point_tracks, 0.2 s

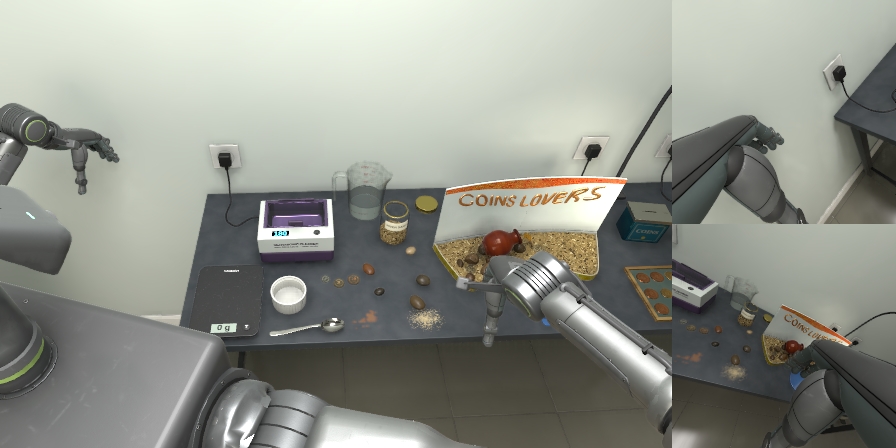R 290 157 881, -1 70 71, 26 -69 68, 114, tips 18 -13 147, 25 124 148, 5 125 149, -15 125 145, -33 123 122. L -628 -136 1235, -1 70 71, -26 69 -68, 114, tips 18 13 147, 25 -124 148, 5 -124 149, -15 -125 145, -33 -123 122. Camera 998, 1 -70 -71
0: (506.1, 265.8, 0.796)
1: (487.7, 336.7, 0.836)
2: (490.0, 279.1, 0.927)
3: (0.018, -0.013, 0.147)
4: (0.025, 0.124, 0.148)
5: (0.005, 0.125, 0.149)
6: (-0.015, 0.125, 0.145)
7: (-0.033, 0.123, 0.122)
10: (79.7, 133.4, 1.149)
11: (81.0, 187.6, 1.189)
12: (111.7, 156.5, 1.280)
13: (0.018, 0.013, 0.147)
14: (0.025, -0.124, 0.148)
15: (0.005, -0.124, 0.149)
16: (-0.015, -0.125, 0.145)
17: (-0.033, -0.123, 0.122)

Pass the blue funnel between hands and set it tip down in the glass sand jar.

0: (501.8, 274.8, 0.814)
1: (484.0, 343.9, 0.853)
2: (486.6, 286.5, 0.945)
10: (83.4, 141.8, 1.167)
11: (84.7, 195.0, 1.206)
12: (114.7, 163.7, 1.298)
